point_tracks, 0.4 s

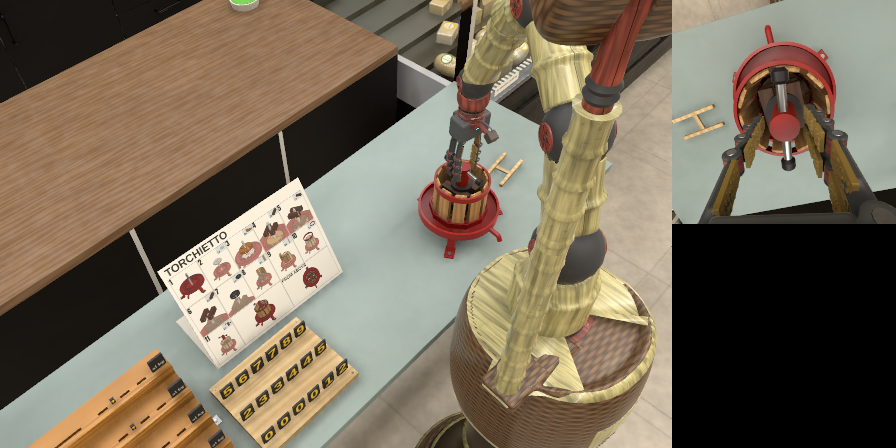R 336 -150 1671, 5 64 76, -84 44 -31, 52. Base. Camera 1415, -5 -65 -76
0: (467.5, 131.4, 1.579)
1: (473.2, 160.2, 1.682)
2: (452.1, 171.5, 1.659)
base: (0.000, 0.000, 0.000)

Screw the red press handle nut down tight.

0: (467.9, 127.5, 1.568)
1: (473.6, 156.6, 1.671)
2: (452.3, 168.0, 1.649)
